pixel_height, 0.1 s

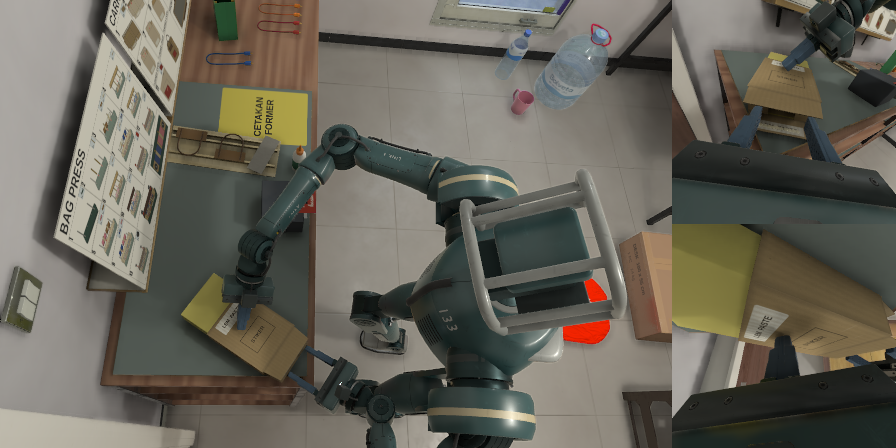R -79 1179 249, -14 75 -64, 98 21 4, 0. L 66 1196 162, -82 27 51, 53 0 85, 60. Base. Camera 1259, 11 91 40, 99 -12 0

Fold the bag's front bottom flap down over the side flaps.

R241323075501500499500 L299360080500500500488 B500500500
